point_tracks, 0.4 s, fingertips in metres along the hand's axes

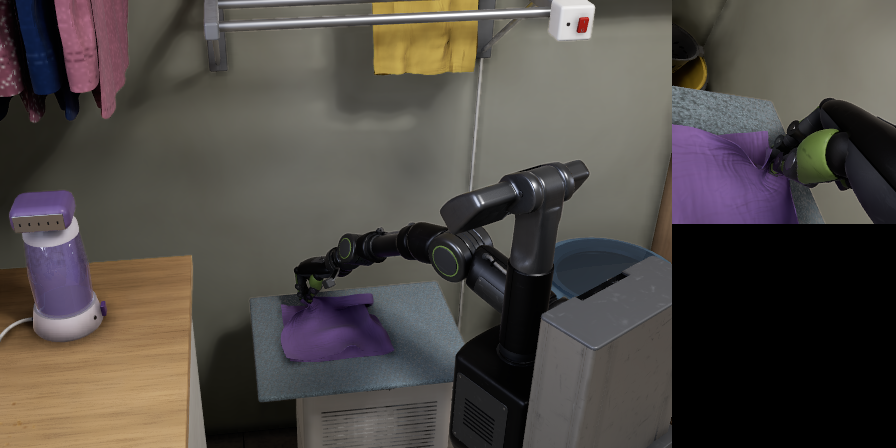R -66 164 1888, -11 82 56, -75 -43 49, 0, tips 16 43 113, 26 55 111, 7 59 115, -12 46 62, -26 44 57. Camera 1149, -1 -87 -50
0: (311.0, 252.7, 1.821)
1: (309.4, 297.3, 1.883)
2: (302.9, 293.1, 1.893)
3 thumb: (0.016, 0.043, 0.113)
4 index: (0.026, 0.055, 0.111)
5 middle: (0.007, 0.059, 0.115)
6 ring: (-0.012, 0.046, 0.062)
7 little: (-0.026, 0.044, 0.057)

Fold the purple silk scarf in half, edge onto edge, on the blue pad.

0: (307.4, 253.7, 1.833)
1: (302.3, 296.2, 1.899)
2: (297.8, 290.7, 1.911)
3 thumb: (0.016, 0.044, 0.113)
5 middle: (0.007, 0.059, 0.114)
